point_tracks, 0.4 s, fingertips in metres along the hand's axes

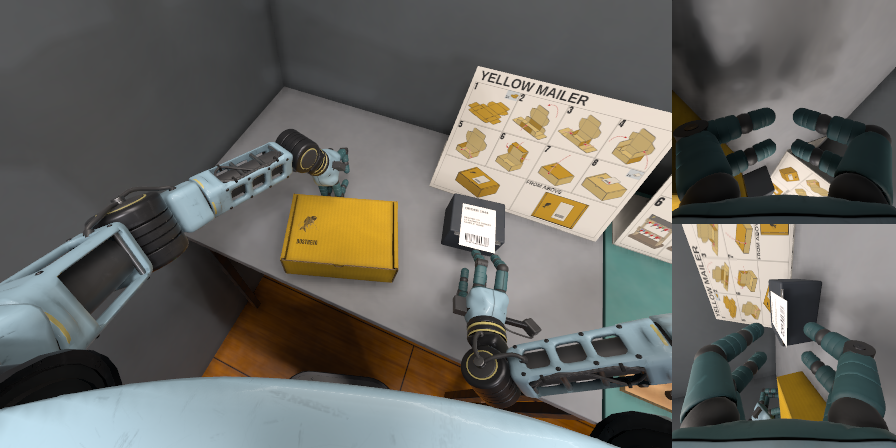R 292 88 614, 27 -64 72, -8 73 68, 40, tips 19 -28 131, 19 28 131, -19 28 131, -19 -28 131. L 16 -120 790, 42 10 90, 9 -99 7, 14, tips 19 15 109, 19 -15 109, -19 -16 109, -19 15 109. Base. Head 6 59. Camera 1469, 0 -51 -86
0: (483.7, 317.4, 0.528)
1: (484.8, 256.5, 0.594)
2: (472.8, 275.4, 0.635)
3 thumb: (0.019, -0.028, 0.131)
4 index: (0.019, 0.028, 0.131)
5 middle: (-0.019, 0.028, 0.131)
6 ring: (-0.019, -0.028, 0.131)
10: (319.8, 164.2, 0.682)
11: (341.6, 170.5, 0.791)
12: (340.4, 183.4, 0.789)
13 thumb: (0.019, 0.015, 0.109)
14 index: (0.019, -0.015, 0.109)
15 middle: (-0.019, -0.016, 0.109)
16 ring: (-0.019, 0.015, 0.109)
base: (0.000, 0.000, 0.000)
head: (0.100, 1.030)

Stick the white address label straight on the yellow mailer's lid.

0: (479.5, 302.4, 0.560)
1: (480.4, 247.5, 0.628)
2: (471.4, 262.0, 0.661)
3 thumb: (0.019, -0.021, 0.131)
4 index: (0.019, 0.022, 0.131)
5 middle: (-0.019, 0.022, 0.131)
6 ring: (-0.019, -0.022, 0.131)
10: (319.8, 164.3, 0.682)
11: (341.7, 170.5, 0.791)
12: (340.5, 183.4, 0.789)
head: (0.103, 1.029)
